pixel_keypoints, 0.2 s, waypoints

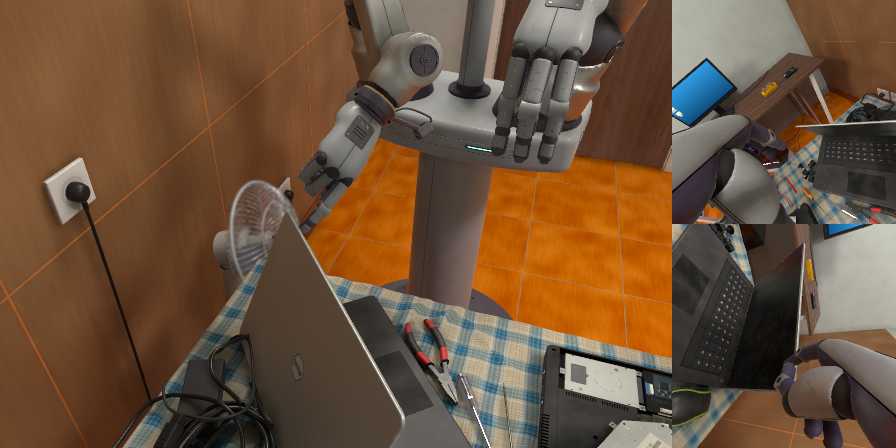R -41 -42 828, -63 52 58, -22 60 -77, 0, tips 36 86 104, 29 123 133, 6 28 83, -11 24 77. L 206 -115 602, 2 80 60, 44 -55 71, 106, tips 17 12 136, 28 -115 137, 5 -116 138, -18 -116 134. Camera 703, -2 -80 -60

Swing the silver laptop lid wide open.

R492381470452455480446465479t500500500i500501500m500499500r500500500 L709175500695311500673381500
